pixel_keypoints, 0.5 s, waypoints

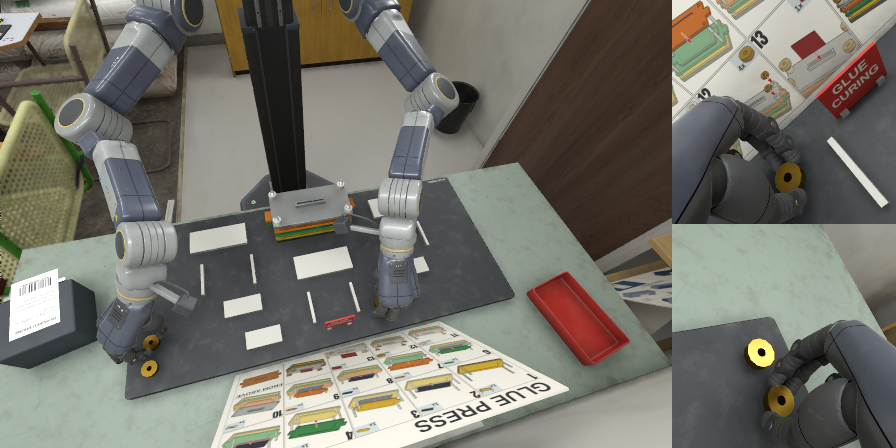R -348 223 581, -5 54 84, -58 67 -46, 20, tips 16 29 124, 24 63 125, 6 64 125, -10 40 65, -21 39 58. L 93 162 643, -5 54 84, -8 -84 53, 20, tips 15 -29 125, 24 -63 126, 6 -65 125, -10 -40 64, -21 -39 58. Base. Camera 654, 5 -53 -84

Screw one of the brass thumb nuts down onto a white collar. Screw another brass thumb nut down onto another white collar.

R281650500321667494311683506t501519494i498491497m500490496r500500494l501500496 L555582504542606497544623510t502480493i498512496m499510496r500500494l501499497 B500500500
